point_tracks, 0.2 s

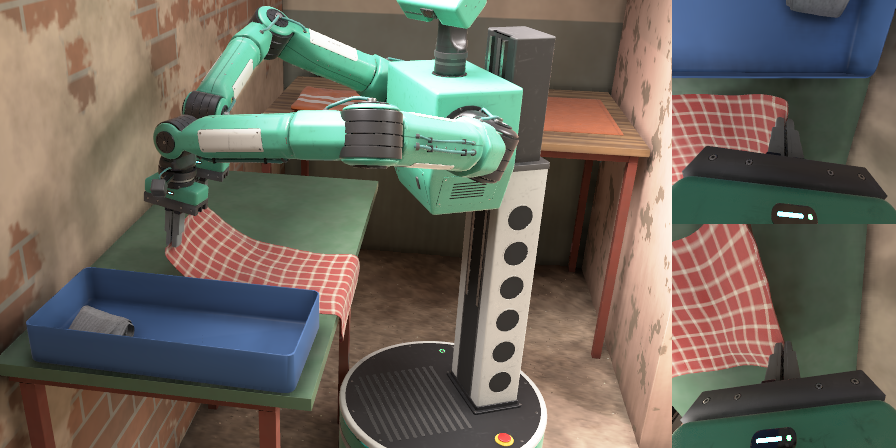R -295 -40 1568, -16 90 42, -97 -21 9, 2. L -313 29 1426, -14 90 42, -93 -26 25, 2. Base. Camera 731, 2 -91 -41
0: (200.7, 151.0, 1.518)
1: (201.0, 205.0, 1.567)
2: (191.2, 202.9, 1.569)
10: (175.9, 180.9, 1.375)
11: (168.0, 236.7, 1.428)
12: (177.9, 239.7, 1.423)
base: (0.000, 0.000, 0.000)

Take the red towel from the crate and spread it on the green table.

0: (182.8, 163.2, 1.535)
1: (182.4, 216.0, 1.584)
2: (173.5, 213.9, 1.586)
10: (156.2, 194.2, 1.393)
11: (149.0, 248.9, 1.445)
12: (157.8, 251.7, 1.440)
